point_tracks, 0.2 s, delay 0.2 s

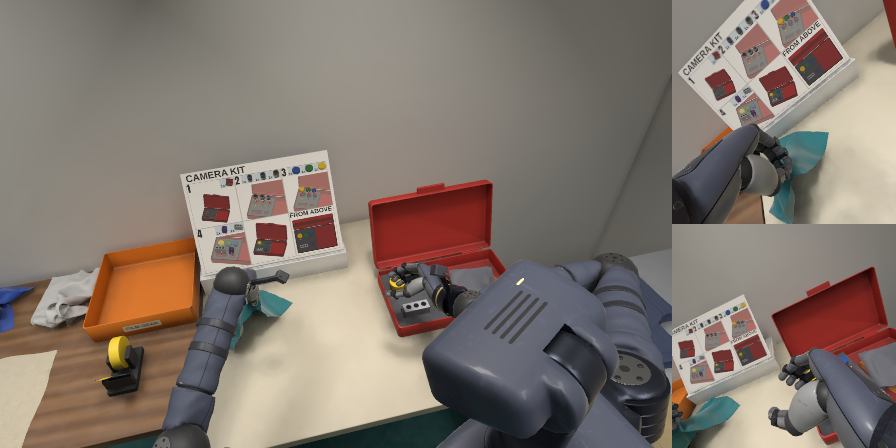R 134 143 1022, -80 27 54, 28 -63 72, 40, tips 15 19 124, 21 74 125, 4 74 125, -13 75 122, -27 77 109. L -206 197 1089, 6 74 67, 19 65 -74, 0, tips 15 -46 121, 21 -59 125, 4 -56 124, -13 -53 122, -28 -54 109. Base. Camera 977, -7 -76 -64
0: (438.3, 273.0, 0.957)
1: (389.0, 292.9, 1.000)
2: (393.6, 274.3, 1.043)
3: (0.015, 0.019, 0.124)
4: (0.021, 0.074, 0.125)
5: (0.004, 0.074, 0.125)
6: (-0.013, 0.075, 0.122)
7: (-0.027, 0.077, 0.109)
10: (244.0, 269.2, 1.008)
11: (253.7, 304.2, 1.081)
12: (253.3, 298.1, 1.096)
13: (0.015, -0.046, 0.121)
14: (0.021, -0.059, 0.125)
15: (0.004, -0.056, 0.124)
16: (-0.013, -0.053, 0.122)
17: (-0.028, -0.054, 0.109)
base: (0.000, 0.000, 0.000)

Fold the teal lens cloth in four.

0: (438.2, 273.0, 0.956)
1: (389.0, 292.9, 1.000)
2: (393.6, 274.3, 1.043)
4: (0.021, 0.073, 0.125)
6: (-0.013, 0.074, 0.122)
10: (241.2, 254.2, 0.971)
11: (251.4, 291.5, 1.044)
12: (251.1, 285.2, 1.059)
13: (0.019, -0.070, 0.108)
14: (0.020, -0.041, 0.118)
15: (0.005, -0.049, 0.121)
16: (-0.013, -0.054, 0.122)
